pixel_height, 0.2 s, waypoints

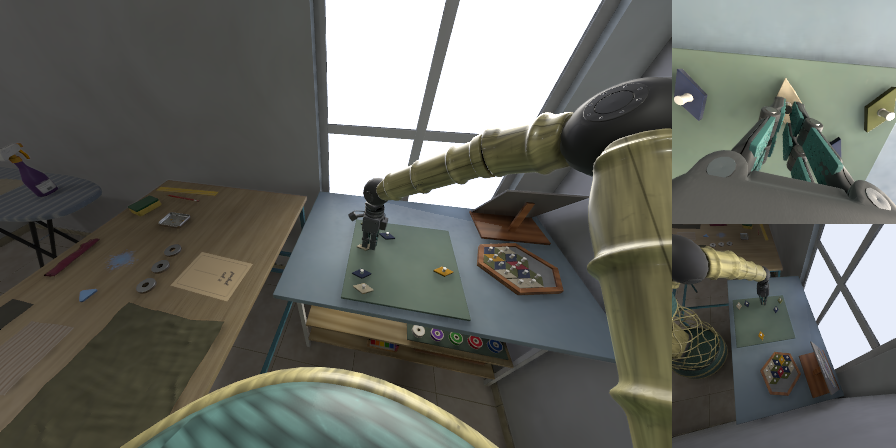R 127 626 592, 0 100 0, 39 0 92, 10. Camera 669, 0 67 75, 100 0 0

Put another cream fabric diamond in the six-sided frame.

R370238062500501500490
